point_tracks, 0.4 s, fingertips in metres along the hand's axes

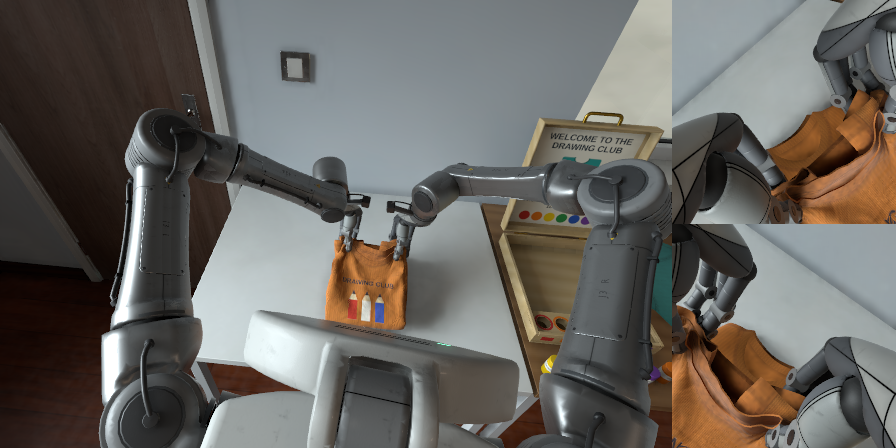R 158 77 969, -16 91 39, -3 -40 92, 3, tips 17 41 134, 27 59 136, 7 61 136, -11 54 131. L 37 56 982, -3 93 37, -38 33 -87, 1, tips 17 -42 134, 18 -59 136, 6 -59 135, -12 -52 131. Base. Camera 863, 4 -72 -70
0: (406.1, 210.0, 0.922)
1: (396.3, 254.5, 0.958)
2: (394.7, 250.4, 0.979)
3 thumb: (0.017, 0.041, 0.134)
4 index: (0.027, 0.059, 0.136)
5 middle: (0.007, 0.061, 0.136)
6 ring: (-0.011, 0.054, 0.131)
10: (350.8, 200.9, 0.938)
11: (347.6, 245.5, 0.973)
12: (350.3, 242.5, 0.991)
13 thumb: (0.017, -0.042, 0.134)
14 index: (0.018, -0.059, 0.136)
15 middle: (0.006, -0.059, 0.135)
16 ring: (-0.012, -0.052, 0.131)
base: (0.000, 0.000, 0.000)

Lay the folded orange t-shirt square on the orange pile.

0: (405.4, 208.9, 0.958)
1: (395.8, 252.3, 0.990)
2: (394.4, 249.2, 1.008)
3 thumb: (0.021, 0.072, 0.119)
4 index: (0.022, 0.042, 0.128)
5 middle: (0.006, 0.049, 0.131)
6 ring: (-0.011, 0.052, 0.131)
10: (351.8, 200.2, 0.974)
11: (348.4, 243.9, 1.004)
12: (350.9, 241.5, 1.022)
13 thumb: (0.021, -0.072, 0.120)
14 index: (0.021, -0.039, 0.127)
15 middle: (0.006, -0.049, 0.131)
